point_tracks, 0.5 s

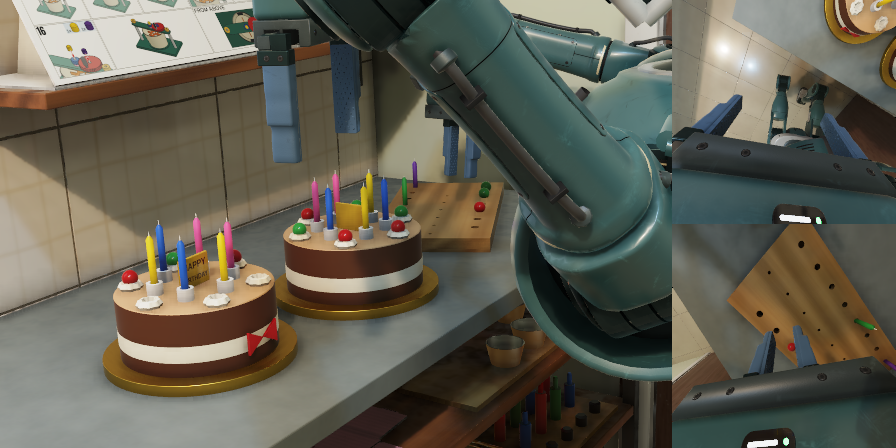R 187 -83 1491, -3 99 17, -73 -14 66, 26. L -14 -74 796, 6 96 27, 38 -27 88, 110. Base. Camera 427, -6 -96 -27
0: (464.1, 87.3, 1.471)
1: (472.3, 169.3, 1.475)
2: (447.3, 166.2, 1.506)
10: (307.7, -22.9, 0.764)
11: (348.2, 116.7, 0.854)
12: (283.2, 147.1, 0.739)
base: (0.000, 0.000, 0.000)

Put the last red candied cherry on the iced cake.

0: (482.8, 103.0, 1.517)
1: (490.5, 182.5, 1.522)
2: (466.0, 179.2, 1.553)
10: (307.9, -22.9, 0.764)
11: (348.3, 116.7, 0.854)
12: (283.2, 147.0, 0.739)
